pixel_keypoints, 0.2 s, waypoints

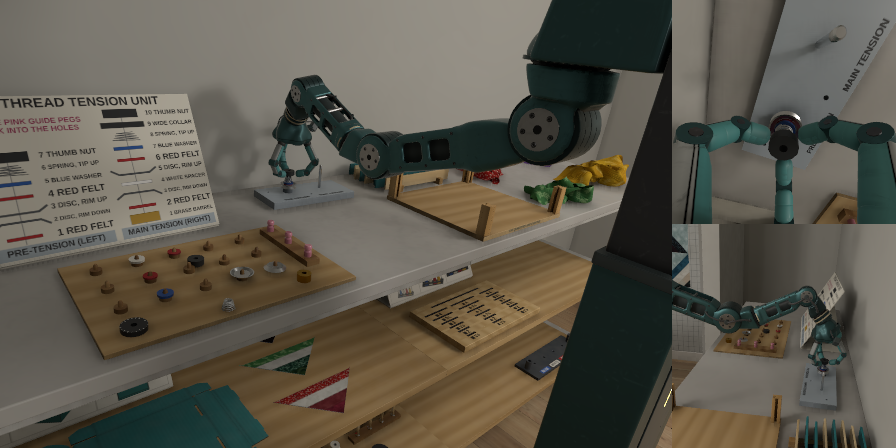R -123 -126 1262, -12 90 41, 44 42 -79, 33, tips 0 -25 136, 22 13 136, -22 13 136. Base. Camera 431, 9 -92 -37

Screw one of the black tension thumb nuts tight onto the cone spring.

R456359500449423497455431503t500505500i495498500m505498500 B500500500
